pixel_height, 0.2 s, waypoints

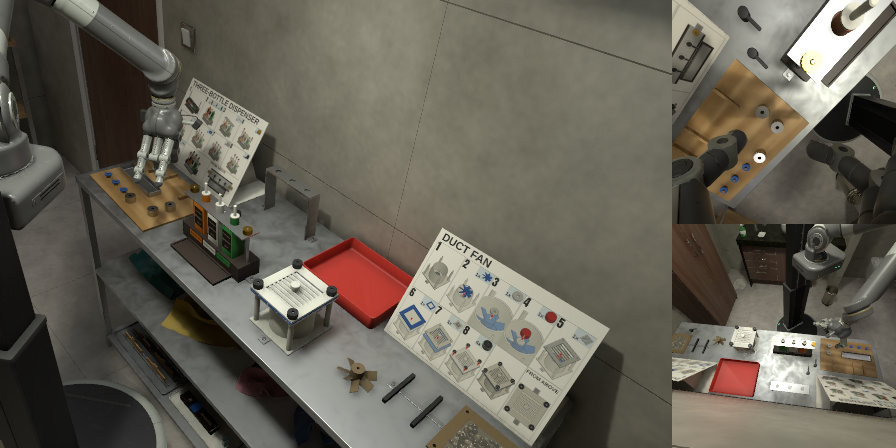R -385 783 1320, -1 100 -4, -13 -5 -99, 68, tips 0 -57 176, 30 125 157, 0 35 163, -30 121 161. Base. Camera 978, 7 57 82, 99 -13 0

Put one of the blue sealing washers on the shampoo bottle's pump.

R155163177501498500482t500511496i500500500m500490497r500505495 B500500500
